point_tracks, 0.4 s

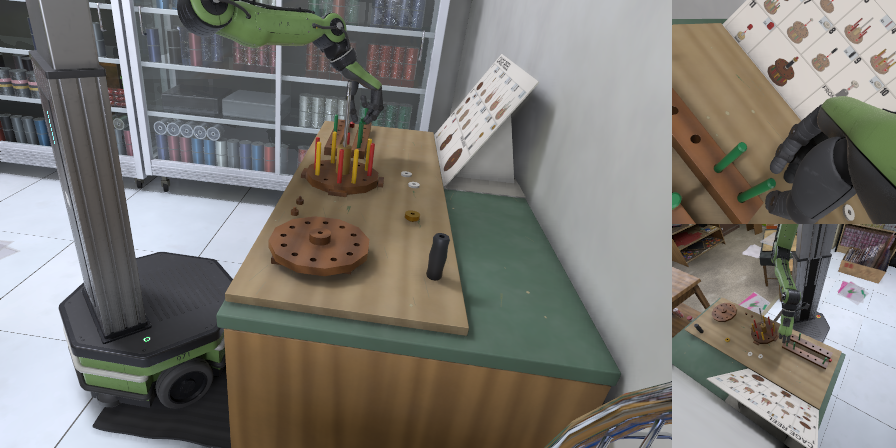R 65 -271 1163, -8 92 39, 98 0 21, 16, tips 15 31 124, 24 63 126, 6 62 125, -10 40 66. Base. Camera 1169, 7 -88 -48
0: (365.5, 67.0, 1.115)
1: (353.5, 116.2, 1.159)
2: (367.2, 116.8, 1.166)
3: (0.015, 0.031, 0.124)
4: (0.024, 0.063, 0.126)
5: (0.006, 0.062, 0.125)
6: (-0.010, 0.040, 0.066)
base: (0.000, 0.000, 0.000)

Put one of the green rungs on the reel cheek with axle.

0: (364.1, 72.6, 1.126)
1: (352.4, 121.2, 1.169)
2: (365.9, 121.7, 1.177)
6: (-0.010, 0.041, 0.065)
